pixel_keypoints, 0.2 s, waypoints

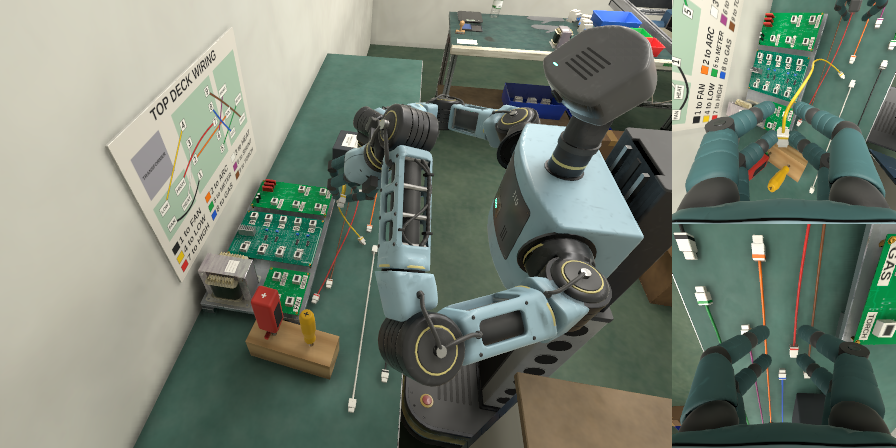R 88 -113 1122, 0 68 73, -98 -14 12, 29, tips 19 -23 131, 19 23 131, -19 22 131, -19 -23 131. L 16 -72 736, -41 30 86, 91 20 36, 18, tips 18 17 131, 19 -17 131, -19 -13 130, -19 11 131. Base. Camera 822, 0 -68 -73

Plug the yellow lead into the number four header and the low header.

R530397495537447495518444496t500500500i500500500m500500500r500500500 L531460470517509467501506475i500500500m500541468r500458467 B500500500
